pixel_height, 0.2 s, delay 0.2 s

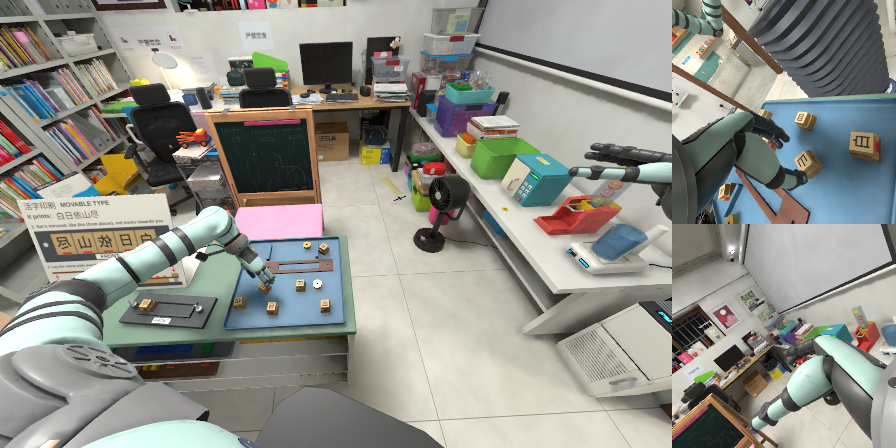R 358 171 292, -62 16 77, 78 3 62, 81, tips 13 -10 103, 18 89 104, 3 90 105. L -239 573 353, 0 100 0, -88 0 48, 44, tips 12 -11 105, 18 -67 106, 3 -68 105. Base. Camera 641, -2 70 71, 100 3 0

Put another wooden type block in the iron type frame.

R588160470 L259279064500500500497t500497500i500503500m500502500 B500500500
